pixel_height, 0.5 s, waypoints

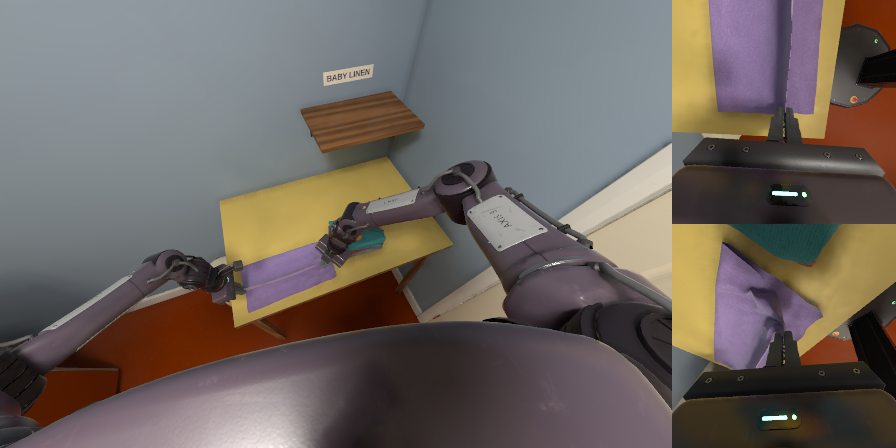R -42 772 335, -35 93 -10, 78 23 -58, 2. L -324 773 236, 25 97 8, 34 -1 -94, 2. Base. Camera 841, 0 83 55, 100 0 0

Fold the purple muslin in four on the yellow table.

R326271045503495499498 L244298044499501504498
